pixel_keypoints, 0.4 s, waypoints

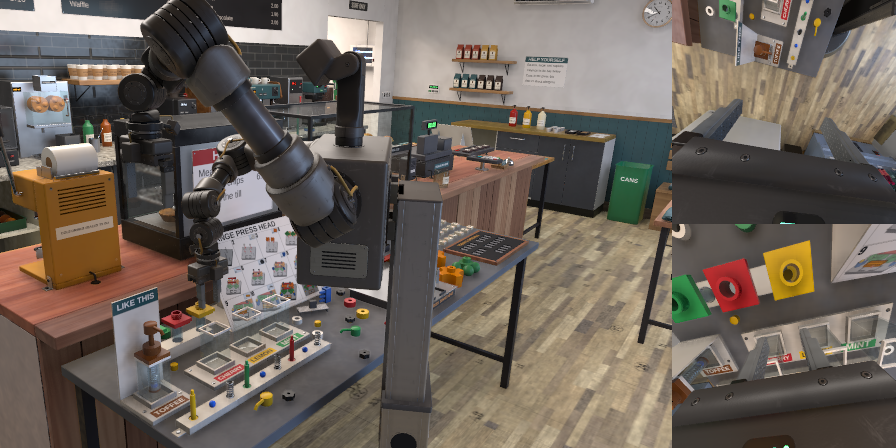R -363 220 1613, -3 96 29, 60 -22 77, 44. L -381 -56 1145, -4 96 29, 80 20 -56, 110. Base. Camera 856, 3 -96 -29

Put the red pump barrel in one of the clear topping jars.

R337558499330622499348611499 L310370500 B500500500
